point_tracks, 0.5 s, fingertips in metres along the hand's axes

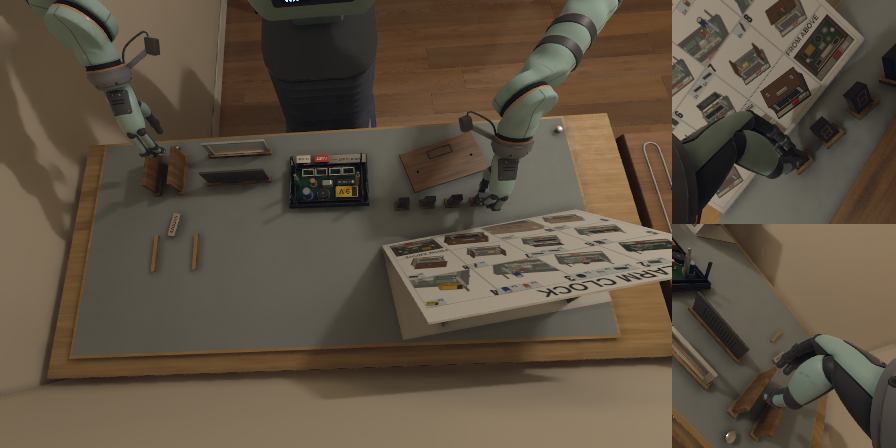R -353 -167 630, 5 26 96, 14 95 -27, 32, tips 13 17 105, 18 61 106, 3 62 105. L 305 -58 658, 5 26 96, -5 -96 27, 8, tips 12 -28 104, 18 -48 106, 3 -50 105. Base. Camera 682, -5 -26 -96
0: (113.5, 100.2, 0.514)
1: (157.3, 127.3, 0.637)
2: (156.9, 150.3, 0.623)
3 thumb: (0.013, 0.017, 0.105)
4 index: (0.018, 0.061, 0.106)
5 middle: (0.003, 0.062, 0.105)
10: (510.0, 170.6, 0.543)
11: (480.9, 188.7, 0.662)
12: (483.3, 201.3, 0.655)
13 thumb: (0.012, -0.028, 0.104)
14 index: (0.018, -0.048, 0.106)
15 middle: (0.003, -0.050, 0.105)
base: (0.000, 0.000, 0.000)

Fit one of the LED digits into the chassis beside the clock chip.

3 thumb: (0.013, 0.017, 0.104)
5 middle: (0.003, 0.061, 0.105)
10: (516.5, 160.9, 0.511)
11: (485.1, 183.6, 0.629)
12: (486.9, 193.1, 0.624)
13 thumb: (0.013, -0.037, 0.101)
14 index: (0.017, -0.042, 0.104)
15 middle: (0.004, -0.048, 0.104)
